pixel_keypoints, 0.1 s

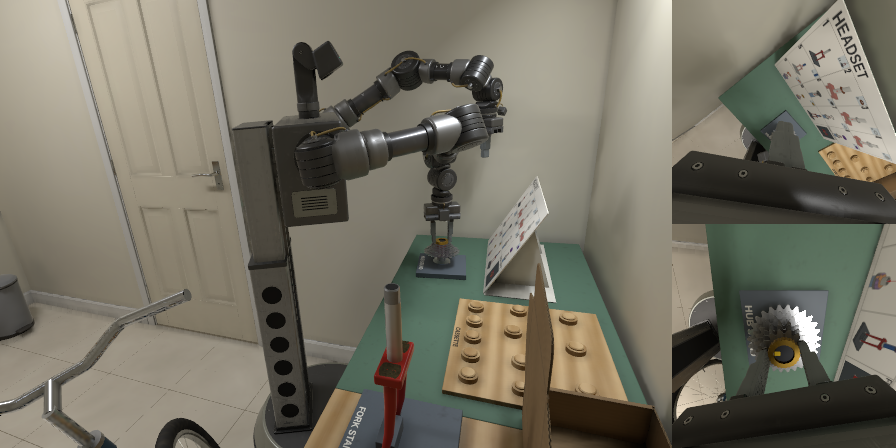R 356 48 1326, 9 94 33, 99 -6 -8, 41. L 509 -240 1346, 9 94 33, 34 28 -90, 0. Base. Camera 1390, -8 -94 -33

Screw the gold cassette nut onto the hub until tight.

R604469500597519508611522491 L648340499 B500500500
